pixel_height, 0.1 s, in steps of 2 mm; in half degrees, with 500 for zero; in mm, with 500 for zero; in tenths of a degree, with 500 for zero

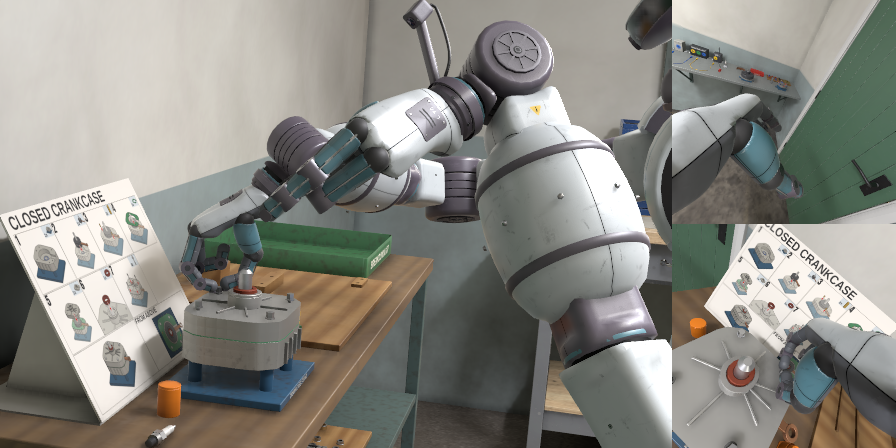R -156 396 1605, 0 100 -1, -100 0 -7, 0, tips 24 46 133, 33 69 136, 9 54 83. L -33 148 997, -78 61 14, 14 -4 99, 68, tips 21 2 153, 21 -118 155, 9 -54 93. Base. Camera 1380, 1 17 99, 100 -7 0

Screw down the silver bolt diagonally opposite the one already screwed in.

R218291491501549500500t502513494i497486491m500500497 L289193616500500500499t500499500i500500500m500500500 B500500500
